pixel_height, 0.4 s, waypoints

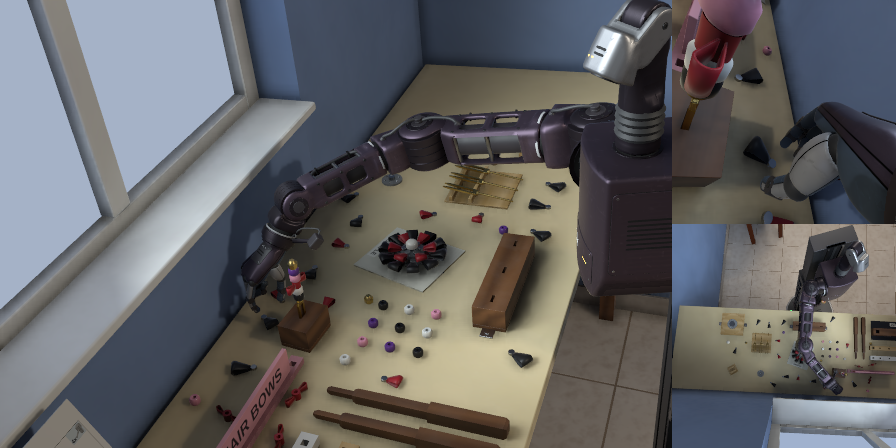R -257 981 1229, 1 100 0, -85 1 -53, 23, tips 12 15 105, 12 64 105, 5 36 63, -8 34 56, -18 33 50. Base. Camera 1021, -7 55 83, 99 13 0

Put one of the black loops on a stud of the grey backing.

R267316020499501502492t500507500i500494500m500500500r500500500l501500499 B500500500
